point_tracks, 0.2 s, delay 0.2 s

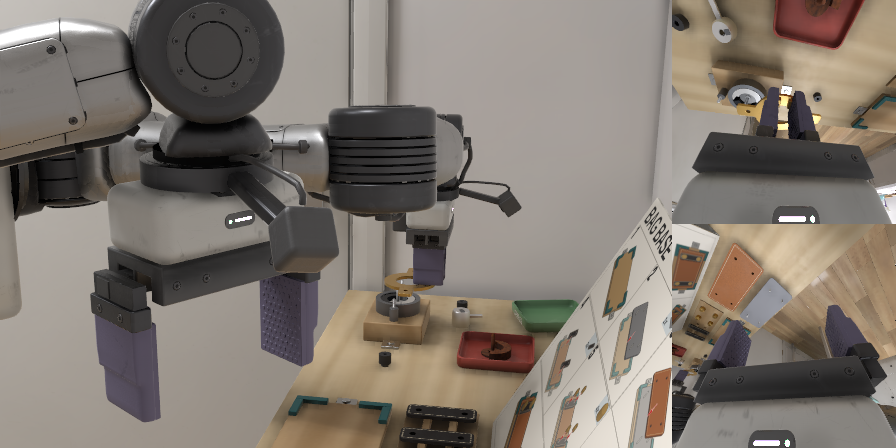R -68 76 517, 0 97 25, -73 17 -66, 94. L 123 64 1220, 0 97 25, -20 25 -95, 16. Base. Camera 473, 0 -97 -25
0: (205.7, 147.2, 0.487)
1: (291.4, 334.2, 0.555)
2: (123.4, 390.2, 0.480)
10: (430.8, 182.1, 1.190)
11: (426.9, 275.7, 1.203)
12: (429.7, 267.6, 1.237)
base: (0.000, 0.000, 0.000)

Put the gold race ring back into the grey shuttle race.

0: (206.0, 147.1, 0.487)
1: (291.5, 334.2, 0.555)
2: (123.5, 390.0, 0.480)
10: (419.1, 180.1, 1.246)
11: (416.2, 267.8, 1.267)
12: (417.8, 263.5, 1.286)
